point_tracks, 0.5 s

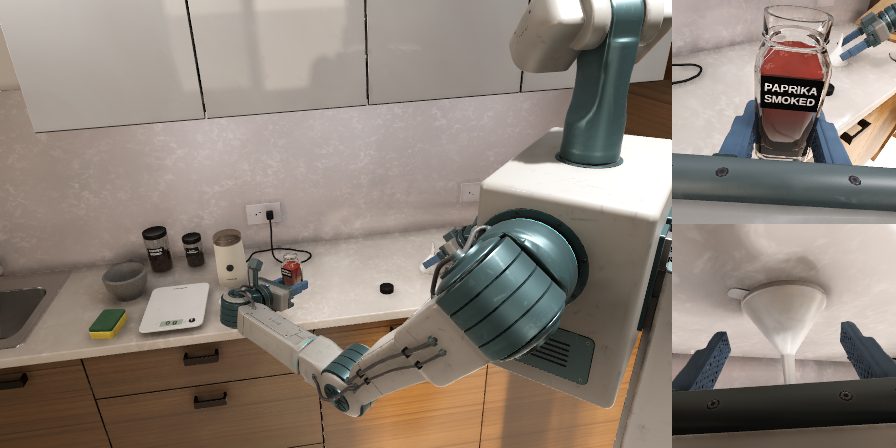R 313 104 1561, -50 44 75, -67 34 -65, 98. L -103 150 1285, 57 -19 80, 82 20 -53, 41. Camera 1730, -5 -90 -43
0: (462.4, 240.2, 1.472)
1: (445.9, 249.2, 1.600)
2: (425.3, 264.0, 1.522)
10: (262.7, 295.9, 1.188)
11: (304.2, 284.9, 1.268)
12: (285.5, 278.6, 1.301)

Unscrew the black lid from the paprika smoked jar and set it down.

0: (459.4, 250.2, 1.488)
1: (440.1, 257.4, 1.609)
2: (423.8, 269.3, 1.549)
10: (262.6, 295.9, 1.189)
11: (302.7, 284.3, 1.271)
12: (286.9, 279.0, 1.299)
